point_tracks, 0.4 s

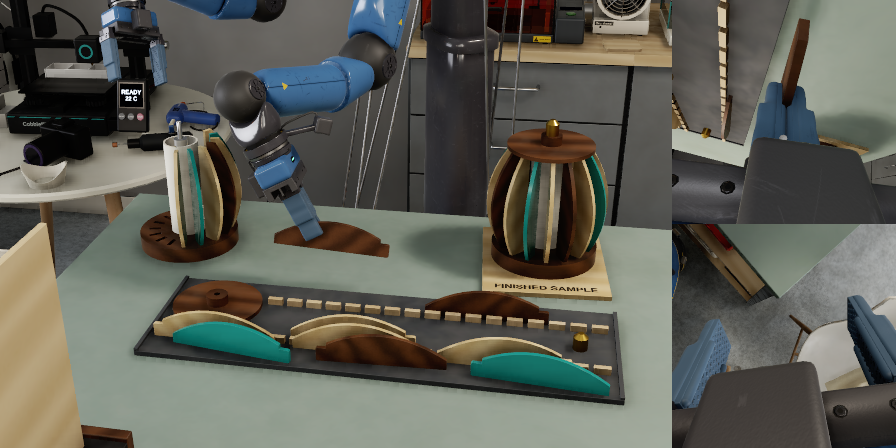R -367 -274 1787, 16 98 -10, -67 4 -74, 94. L -36 7 1444, 46 85 25, 11 -33 94, 5. Base. Camera 1593, -2 -90 -43
0: (127.6, 12.9, 1.798)
1: (161.5, 77.5, 1.829)
2: (111.0, 72.7, 1.744)
10: (272.7, 157.9, 1.414)
11: (311.9, 224.8, 1.456)
12: (309.7, 230.5, 1.433)
base: (0.000, 0.000, 0.000)

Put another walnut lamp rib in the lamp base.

0: (127.6, 12.8, 1.798)
1: (161.4, 77.4, 1.829)
2: (110.9, 72.6, 1.744)
10: (274.5, 128.4, 1.460)
11: (298.3, 201.4, 1.496)
12: (298.9, 203.7, 1.476)
